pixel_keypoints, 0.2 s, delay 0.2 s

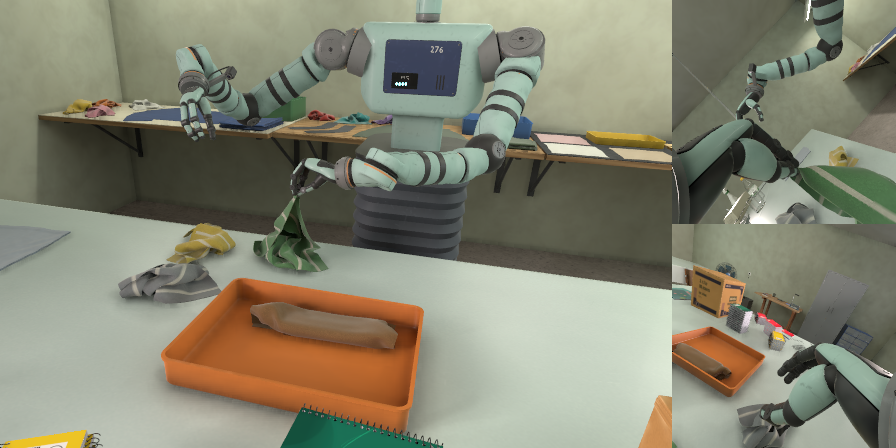R -274 -188 921, 34 94 9, -23 17 -96, 40, tips 13 13 105, 18 66 106, 3 66 106. L -83 -73 956, -62 61 49, 69 73 -3, 0, tips 12 -34 105, 18 -38 104, 4 -38 105. Base. Camera 470, 3 -93 -37

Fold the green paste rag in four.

R347255484376340489360338481t500499500i500500500 L495365483464429485458418485t506465480i496521487m500510494 B500500500
